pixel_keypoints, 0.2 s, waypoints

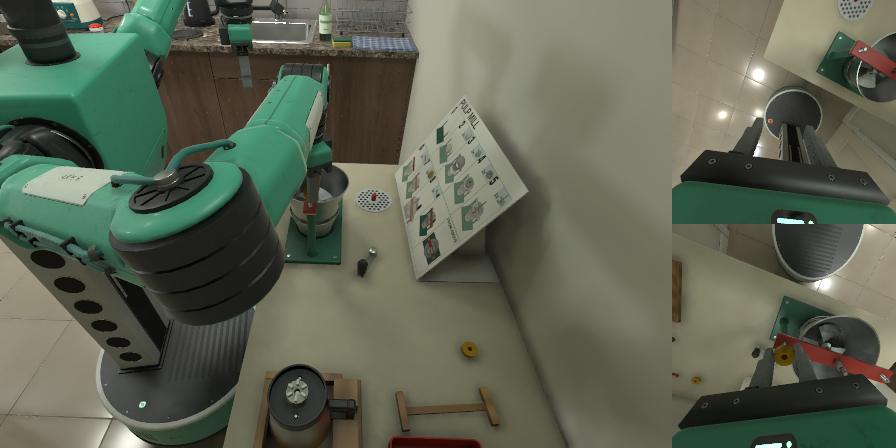R -55 -67 686, -2 73 68, -48 -61 64, 29. L -220 -362 834, -3 73 68, 24 66 -71, 60. Base. Camera 624, 2 -73 -68

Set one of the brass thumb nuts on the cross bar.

R470377507474459520470451494 L402198499411289500410272500 B500500500
